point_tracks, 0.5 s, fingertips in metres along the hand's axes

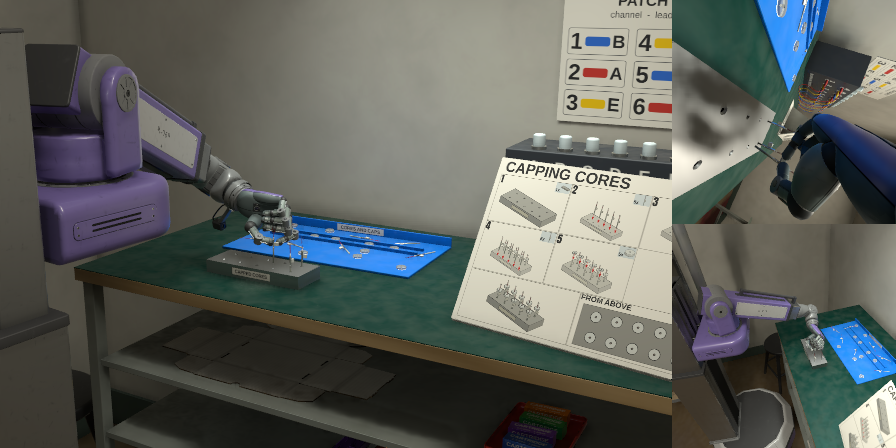R -116 40 1634, 16 63 -76, 98 0 21, 0, tips 18 37 104, 19 57 104, 7 33 76, -8 29 69, -17 31 61. Base. Camera 1341, 0 -97 -26
0: (268.4, 205.4, 1.725)
1: (269.7, 243.6, 1.632)
2: (280.0, 243.6, 1.636)
3 thumb: (0.018, 0.037, 0.104)
4 index: (0.019, 0.057, 0.104)
5 middle: (0.007, 0.033, 0.076)
6 ring: (-0.008, 0.029, 0.069)
7 little: (-0.017, 0.031, 0.061)
base: (0.000, 0.000, 0.000)

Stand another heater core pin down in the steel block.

0: (267.9, 213.9, 1.734)
1: (269.8, 245.5, 1.631)
2: (280.2, 245.5, 1.636)
3 thumb: (0.018, 0.039, 0.102)
4 index: (0.020, 0.053, 0.101)
6 ring: (-0.008, 0.029, 0.068)
7 little: (-0.017, 0.031, 0.063)
